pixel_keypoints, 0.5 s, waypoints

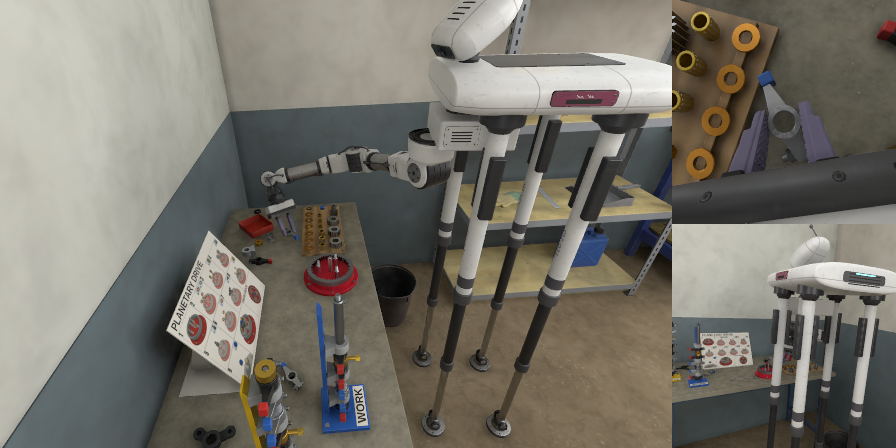R -191 30 1432, 33 94 8, -82 33 -47, 30. Base. Camera 845, -3 -84 -54

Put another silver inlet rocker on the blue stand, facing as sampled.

R455459366470506366460510370 B500500500
